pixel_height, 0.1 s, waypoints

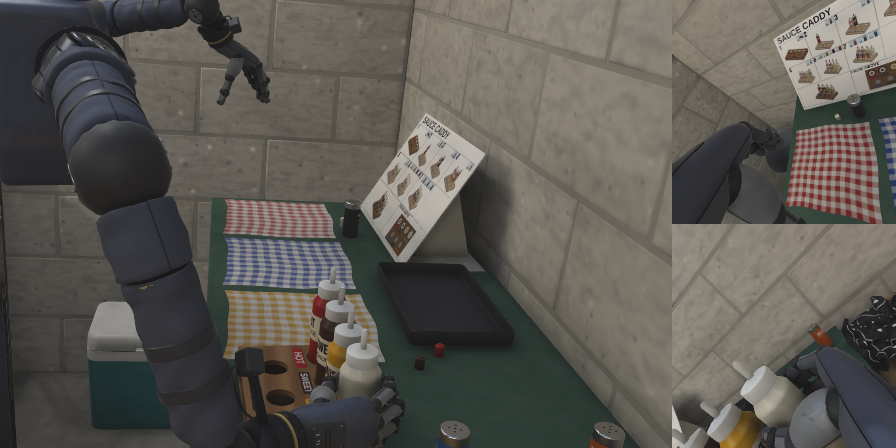R 76 481 801, 25 10 96, 97 -9 -25, 40, tips 15 15 124, 22 70 125, 4 70 125, -13 71 122, -28 68 109. L -182 303 1679, 0 100 0, -77 0 -64, 96, tips 15 12 123, 21 -106 124, 4 -106 125, -13 -107 122, -28 -104 102. Base. Camera 605, 3 33 94, 100 -9 0

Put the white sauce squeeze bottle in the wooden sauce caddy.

R362384121500500500486t500530492i500485496m500491497r501497499l501497499 L243098302500500500500 B500500501
